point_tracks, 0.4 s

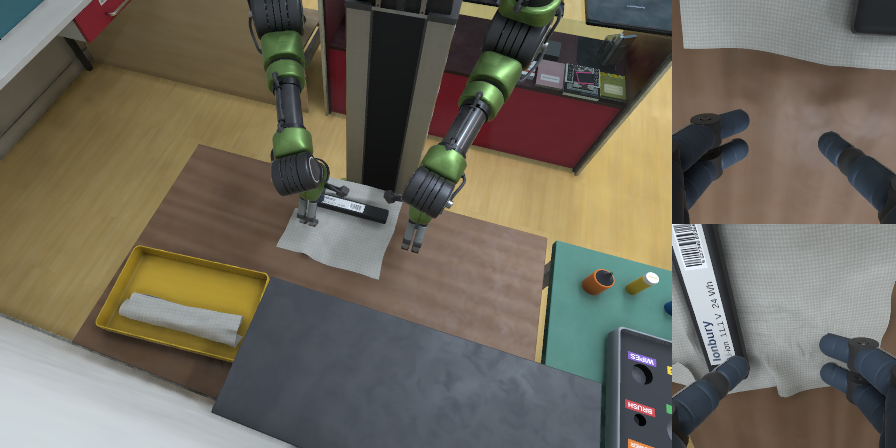R -50 -39 980, 1 50 86, -34 82 -47, 50, tips 0 -34 145, 12 33 147, -12 33 147. L 183 25 940, -2 60 80, 33 -75 58, 49, tips 0 33 145, 12 -33 147, -12 -33 147. Base. Camera 902, -2 -48 -88
0: (311.8, 177.6, 0.877)
1: (319.8, 195.8, 0.997)
2: (309.4, 218.8, 0.964)
3: (0.000, -0.034, 0.145)
4: (0.012, 0.033, 0.147)
5: (-0.012, 0.033, 0.147)
10: (423.2, 200.4, 0.844)
11: (416.3, 222.6, 0.960)
12: (409.9, 245.1, 0.920)
13: (0.000, 0.033, 0.145)
14: (0.012, -0.033, 0.147)
15: (-0.012, -0.033, 0.147)
base: (0.000, 0.000, 0.000)

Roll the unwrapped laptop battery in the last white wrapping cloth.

0: (332.6, 170.3, 0.884)
1: (338.1, 188.9, 1.005)
2: (328.5, 212.2, 0.971)
3: (0.000, -0.035, 0.145)
4: (0.012, 0.034, 0.147)
5: (-0.012, 0.034, 0.147)
10: (439.1, 183.8, 0.864)
11: (429.6, 210.1, 0.977)
12: (424.5, 229.8, 0.936)
13: (0.000, 0.032, 0.145)
14: (0.012, -0.030, 0.147)
15: (-0.012, -0.031, 0.147)
